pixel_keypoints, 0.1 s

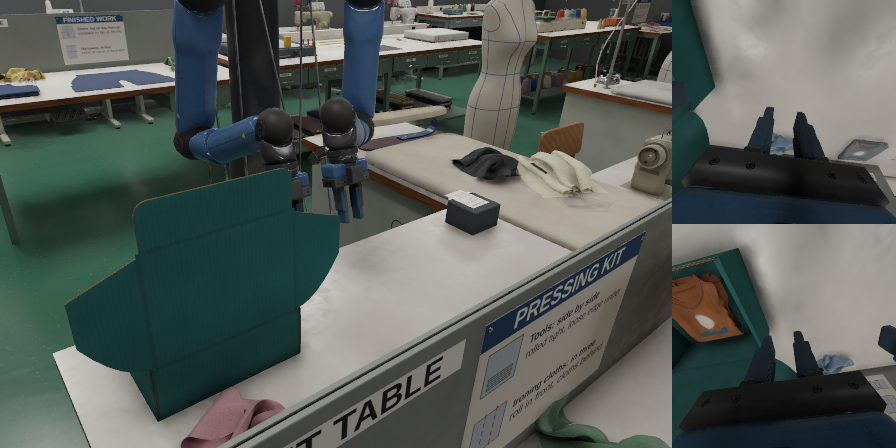R -93 19 1083, 14 96 25, 80 -26 54, 28. L 34 -20 1153, 14 96 25, 80 -26 54, 30. Base. Camera 724, 3 -89 -46

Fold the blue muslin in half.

R446429500 L507407500 B503547499
